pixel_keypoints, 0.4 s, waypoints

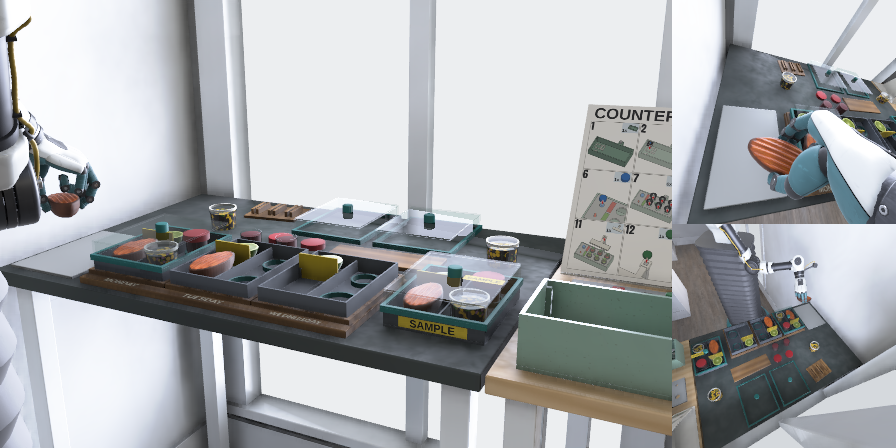R -471 -39 1275, -13 87 48, 82 -18 55, 41, tips 15 19 125, 24 75 126, 6 74 125, -10 41 61, -22 40 55. Base. Camera 439, -2 -96 -28

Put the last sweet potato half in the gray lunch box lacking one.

R261368479254467490282462476t500503500i500498500m500498500r500500503l501499501 B499500500
